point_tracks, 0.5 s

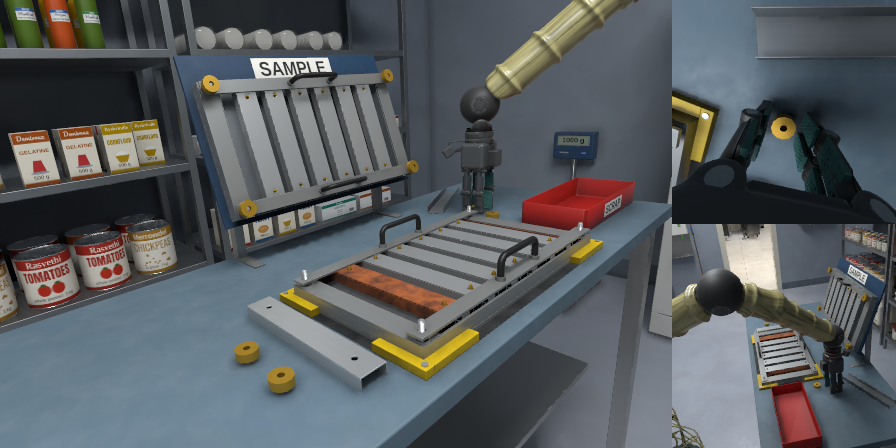R 344 -51 1016, 8 95 29, 66 -26 70, 40. Base. Camera 295, -8 -95 -29
0: (477.7, 152.5, 0.982)
1: (471.4, 205.0, 0.995)
2: (481.8, 199.3, 1.037)
base: (0.000, 0.000, 0.000)

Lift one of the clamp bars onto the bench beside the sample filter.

0: (475.1, 137.0, 0.953)
1: (468.8, 191.2, 0.967)
2: (477.5, 185.7, 1.012)
